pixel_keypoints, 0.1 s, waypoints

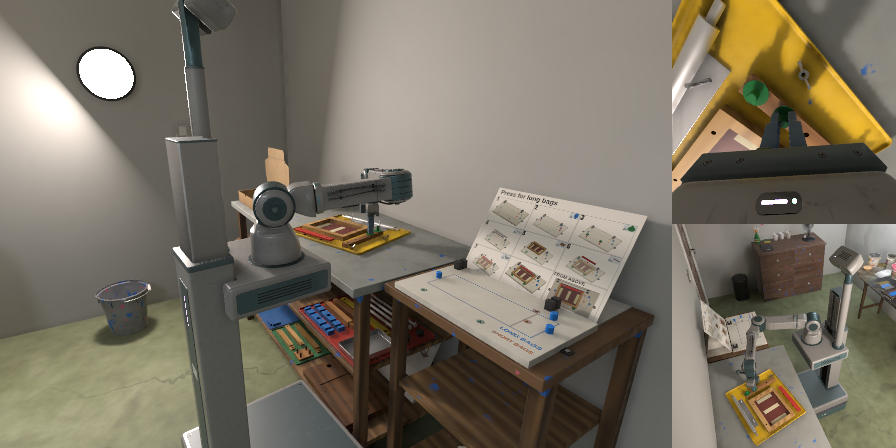R 145 24 1569, 1 95 30, 9 30 -95, 12. Base. Camera 522, -1 -96 -29

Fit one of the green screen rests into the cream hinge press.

R534460496533500492534503500 B500500500
